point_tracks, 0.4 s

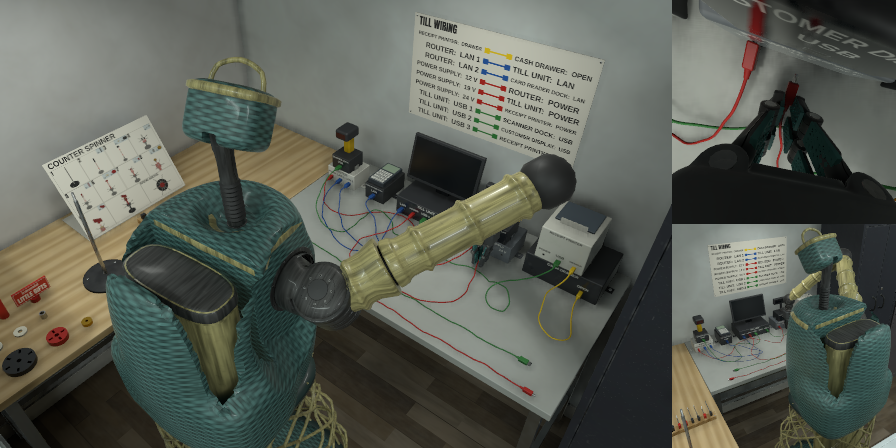R 467 108 1812, 6 74 67, 77 40 -50, 11. Base. Camera 1314, -3 -76 -65
0: (484.3, 229.2, 1.731)
1: (475.4, 254.4, 1.820)
2: (484.0, 258.5, 1.804)
base: (0.000, 0.000, 0.000)

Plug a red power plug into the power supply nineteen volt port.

0: (486.0, 225.8, 1.744)
1: (478.9, 251.8, 1.829)
2: (484.4, 254.4, 1.819)
